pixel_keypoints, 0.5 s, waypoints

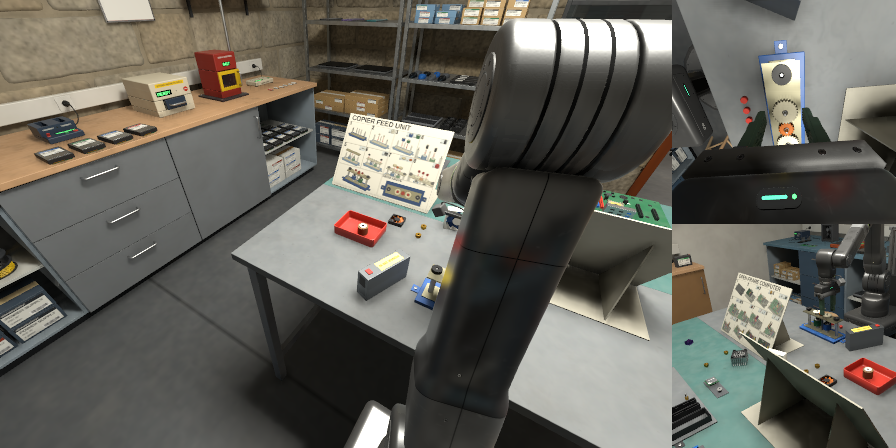R 297 114 682, 0 80 61, 53 -52 67, 52. Base. Camera 625, 0 -80 -61

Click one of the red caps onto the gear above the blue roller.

R633549411614620432619597412 B500500500
